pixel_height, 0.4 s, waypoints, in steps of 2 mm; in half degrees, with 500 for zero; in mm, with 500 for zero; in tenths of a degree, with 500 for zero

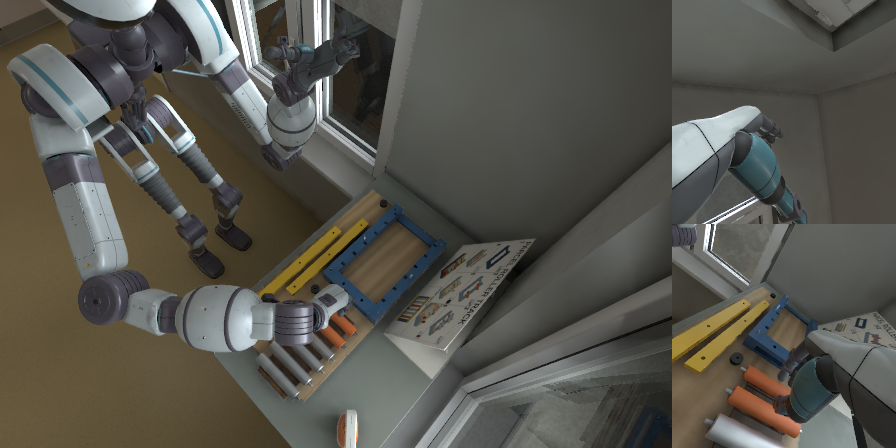R 9 1052 311, 6 100 -6, 71 0 71, 25, tips 21 35 153, 30 81 154, 5 81 154. L -43 487 659, -26 -73 -63, -95 30 5, 119, tips 21 14 152, 30 -130 154, 6 -130 154. Base. Camera 1937, 2 87 49, 100 -2 0

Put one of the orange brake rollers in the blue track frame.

R334309443498500502499t500500500i500500500 L307045725500500500500t500500500i500500500m500500500 B500500500
